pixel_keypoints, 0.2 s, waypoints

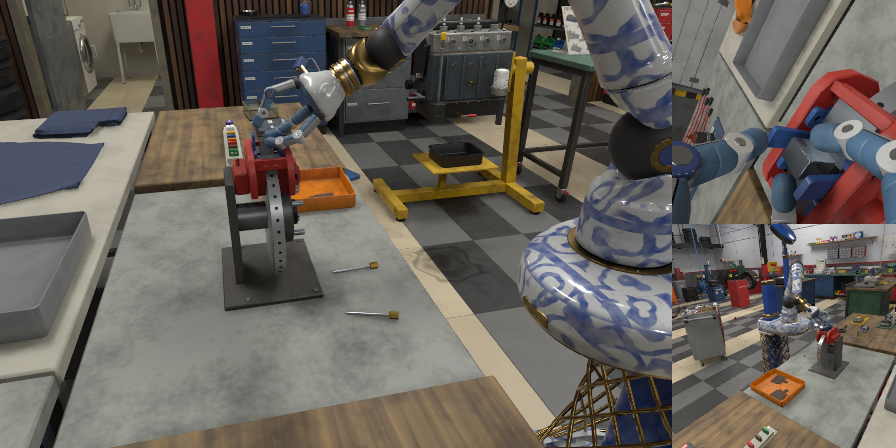R -120 -162 859, -83 56 6, 51 71 48, 33, tips 0 -21 147, 24 14 146, -21 12 146. Base. Camera 1318, -1 -89 -46

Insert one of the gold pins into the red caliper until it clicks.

R490281488424321488442358488t500499500i499500500m501499500
